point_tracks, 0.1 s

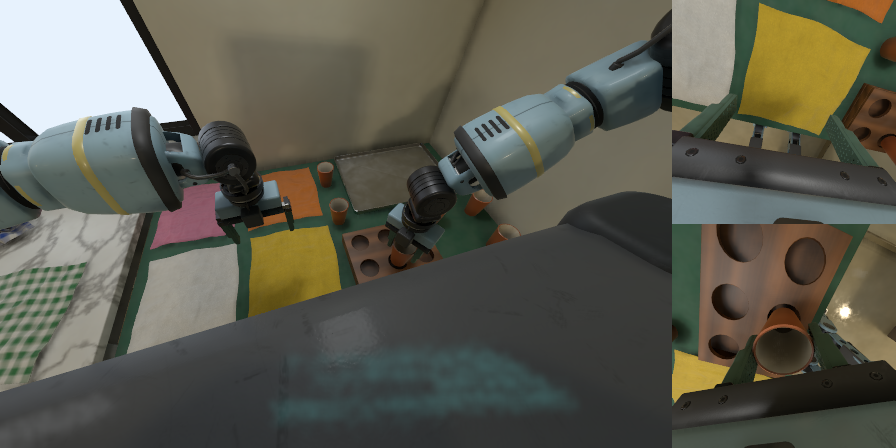R 171 65 570, 1 59 81, 73 55 -41, 59. L -161 16 502, 0 58 81, 96 -24 17, 110. Base. Camera 607, 0 -58 -81
0: (415.4, 220.3, 0.473)
1: (389.1, 239.6, 0.586)
2: (415.8, 258.1, 0.554)
10: (245.7, 193.3, 0.404)
11: (291.8, 223.3, 0.513)
12: (233.1, 237.4, 0.491)
base: (0.000, 0.000, 0.000)

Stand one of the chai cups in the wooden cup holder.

0: (413.9, 223.7, 0.483)
1: (388.8, 242.3, 0.596)
2: (413.9, 259.9, 0.565)
10: (245.8, 193.3, 0.404)
11: (291.8, 223.3, 0.513)
12: (233.1, 237.4, 0.491)
